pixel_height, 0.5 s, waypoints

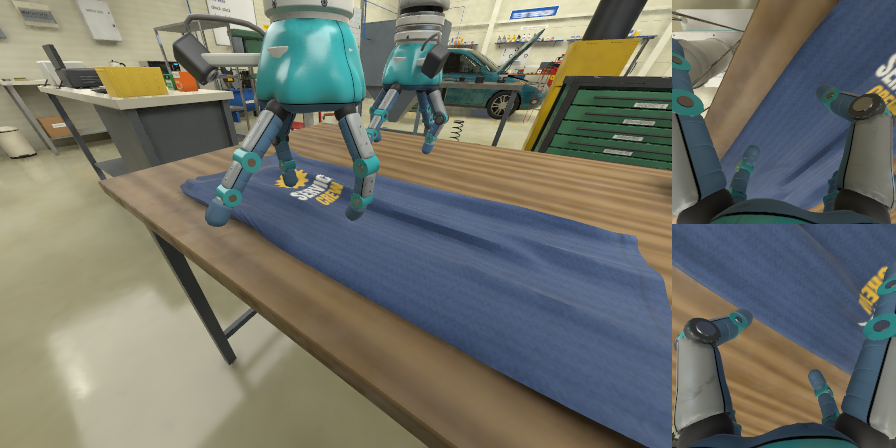R 109 98 391, 0 100 0, -70 0 71, 80, tips 0 -47 123, 96 0 109, 0 47 123, -96 0 109. L -18 100 206, 0 100 -1, -71 0 71, 81, tips 0 47 123, 96 0 109, 0 -47 123, -90 0 114. Base. Head 0 34. Camera 192, 0 57 82, 100 0 0

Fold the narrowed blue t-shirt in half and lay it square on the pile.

R382181019500503500501t500500500i501500500m500500500r500500500 L312234017500503500501t500500500i500500500m500500500r496500496 B500500500
